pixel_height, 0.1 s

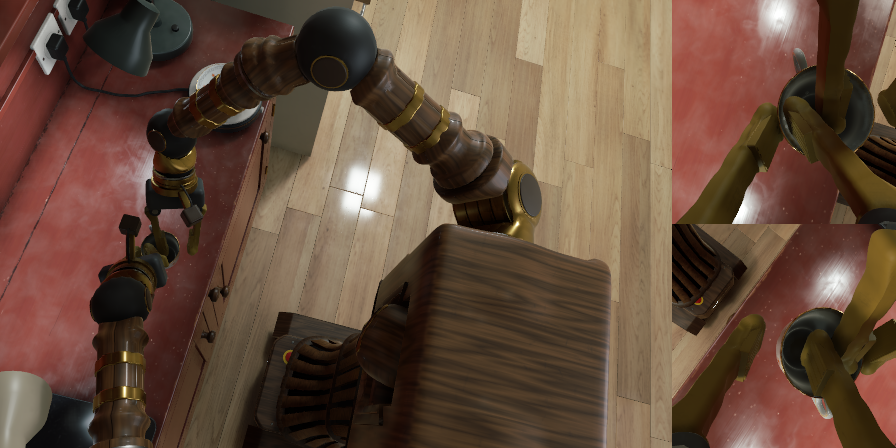R -118 887 271, 1 82 -57, -98 -10 -15, 30. L -172 886 253, -7 82 56, 95 -12 29, 3. Camera 1037, 16 93 34, 99 -17 0

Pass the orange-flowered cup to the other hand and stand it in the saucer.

R177245151500500500470 L142254151500500500497
